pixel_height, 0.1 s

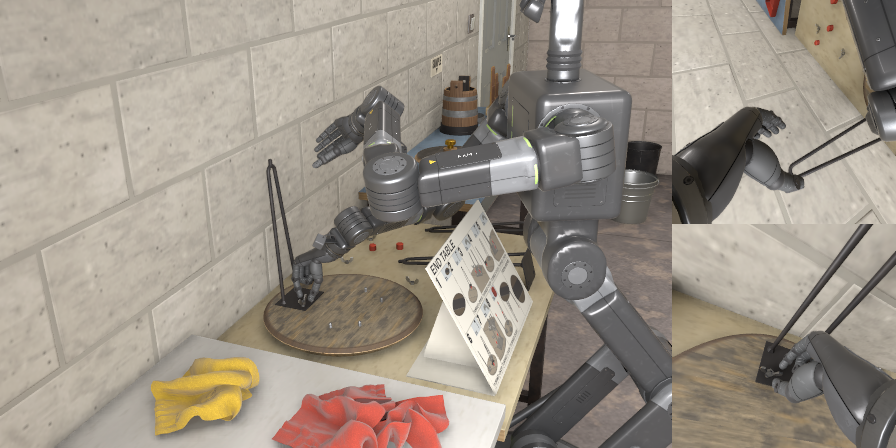R -105 769 1479, -15 98 -14, -80 -4 59, 7, tips 15 31 124, 16 63 125, 6 43 74, -10 40 65, -22 40 59. L -52 445 1520, -82 57 2, -14 -16 -98, 81, tips 15 2 124, 21 -95 125, 4 -94 125, -12 -95 122, -28 -96 107. Base. Camera 818, -2 37 93, 100 4 0

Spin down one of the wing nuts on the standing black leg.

R304287066500500500501t500500500i500500500m500500500r500500500l501499501 L321160373500500500499t500500500i500499500m500501500r500500500l500500500 B500500500
